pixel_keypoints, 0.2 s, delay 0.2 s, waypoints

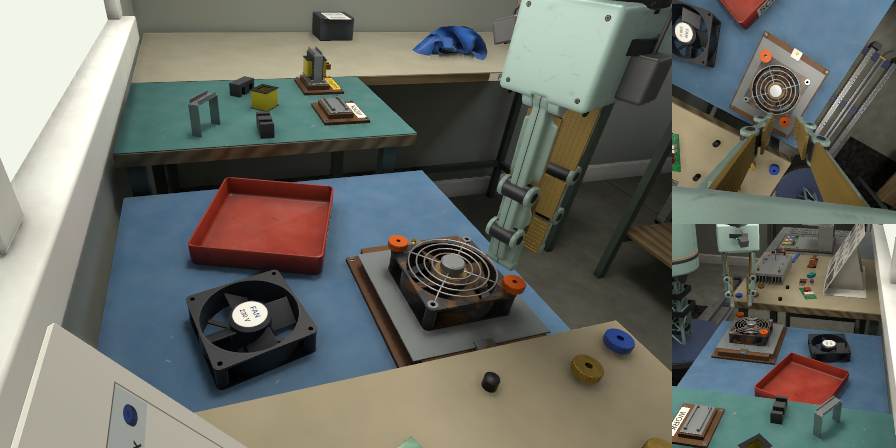R 204 14 490, -6 82 56, 79 -31 54, 41. Camera 413, 6 -82 -57

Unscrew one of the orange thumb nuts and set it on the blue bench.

R720391511664547518703528501
